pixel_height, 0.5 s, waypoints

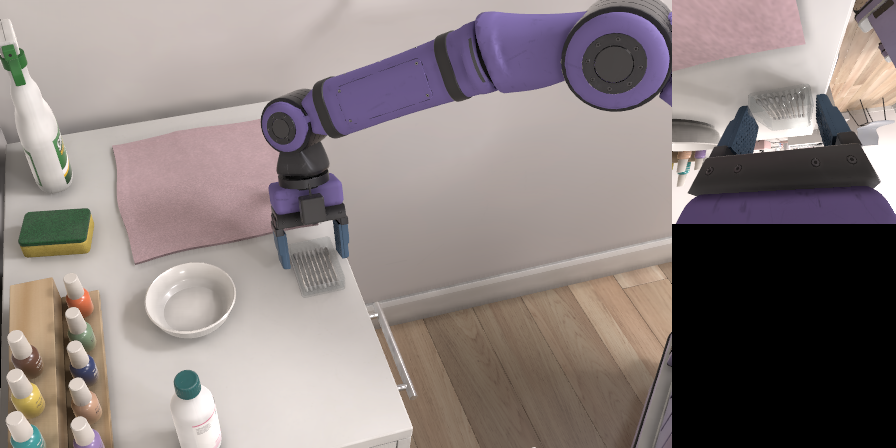R -28 813 727, 11 89 -44, 97 1 26, 73. Camera 838, 0 72 69, 100 -1 0

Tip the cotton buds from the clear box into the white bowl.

R312248029500500500479
